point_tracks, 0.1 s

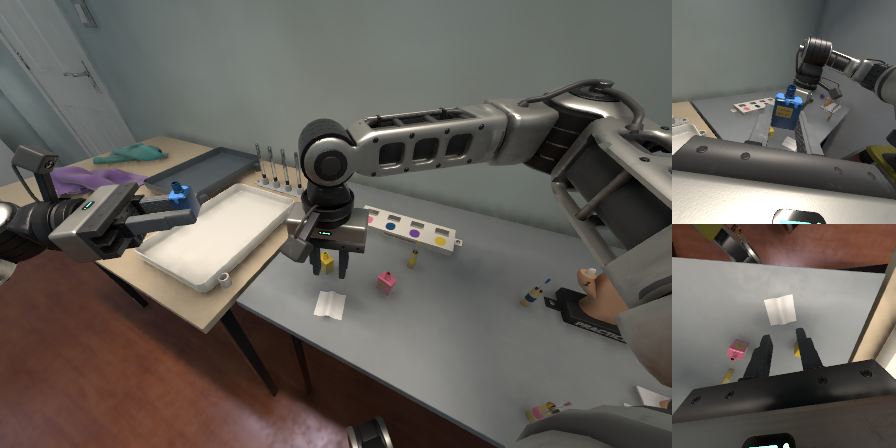R -11 78 390, 0 76 65, -99 -11 12, 34. L -213 -22 321, 97 -16 19, 24 63 -74, 30. Base. Head -16 41. Camera 407, 0 -76 -65
0: (327.2, 213.3, 0.312)
1: (343.9, 269.6, 0.387)
2: (313.7, 265.5, 0.393)
10: (88.5, 220.8, 0.299)
11: (182.2, 218.6, 0.303)
12: (190.8, 198.2, 0.340)
base: (0.000, 0.000, 0.000)
head: (-0.278, 0.709)

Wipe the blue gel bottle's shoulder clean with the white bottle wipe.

0: (326.6, 229.0, 0.313)
1: (343.3, 282.5, 0.387)
2: (313.4, 277.4, 0.395)
10: (88.5, 220.9, 0.299)
11: (183.1, 216.5, 0.306)
12: (190.0, 200.1, 0.336)
head: (-0.277, 0.709)
